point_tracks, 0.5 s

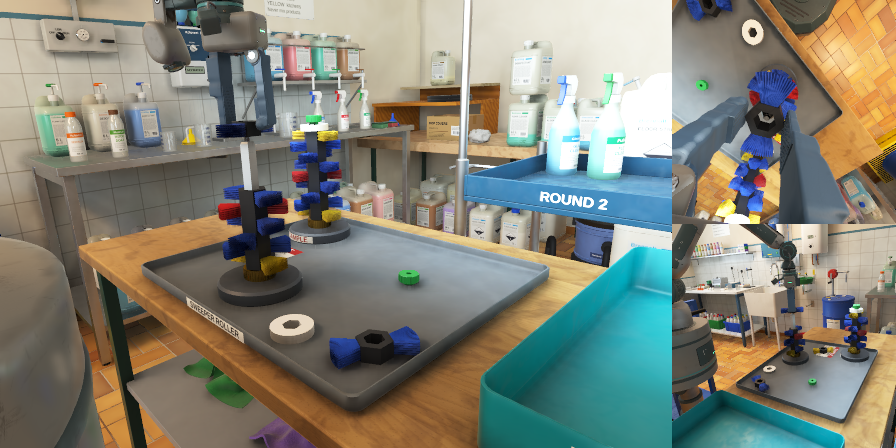R -154 -147 667, 3 96 28, -96 -5 28, 45. Camera 303, -4 -96 -28
0: (222.6, 36.6, 0.633)
1: (250.9, 123.4, 0.658)
2: (211.9, 124.0, 0.676)

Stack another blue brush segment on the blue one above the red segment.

0: (225.3, 61.8, 0.642)
1: (250.2, 146.6, 0.668)
2: (217.3, 146.5, 0.683)
